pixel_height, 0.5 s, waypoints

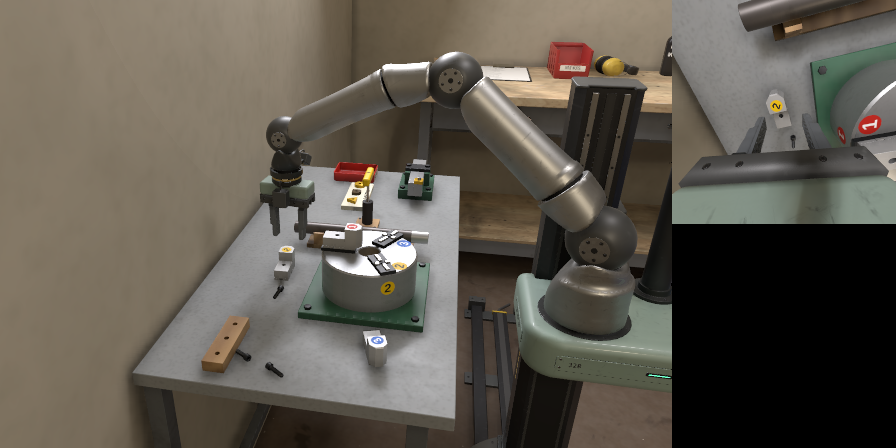R -106 577 1150, 1 100 0, 95 -1 -32, 52. Base. Camera 677, 0 44 90, 100 0 0

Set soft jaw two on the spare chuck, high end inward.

R285241069500482501500 B499500500
